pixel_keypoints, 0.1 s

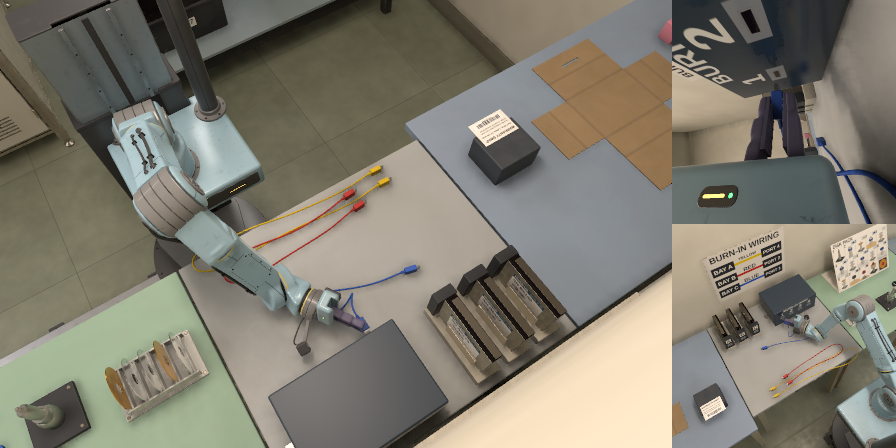R 46 211 1088, 90 39 -17, 0 41 91, 11. Base. Camera 1981, -3 -45 -89

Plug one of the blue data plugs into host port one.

R472619497523655502523658493
